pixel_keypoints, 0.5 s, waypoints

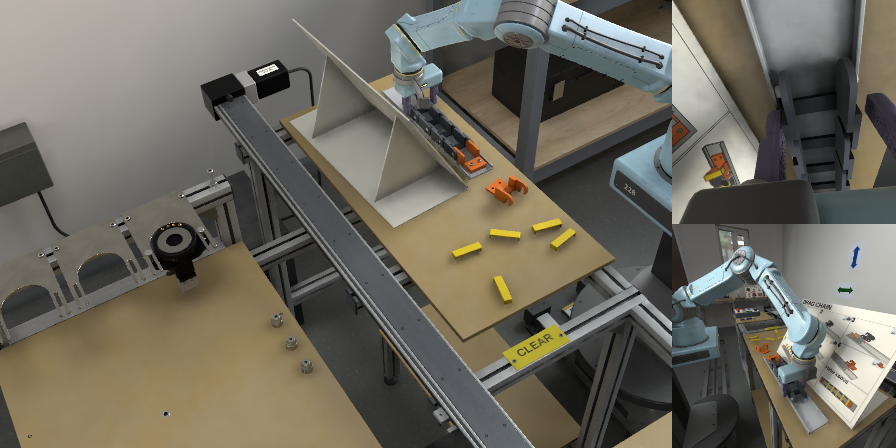R 167 -264 1943, 7 68 73, 87 -40 29, 60. Base. Camera 1272, -7 -68 -73

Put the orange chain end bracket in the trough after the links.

R574248478560325479589305479 B500500500
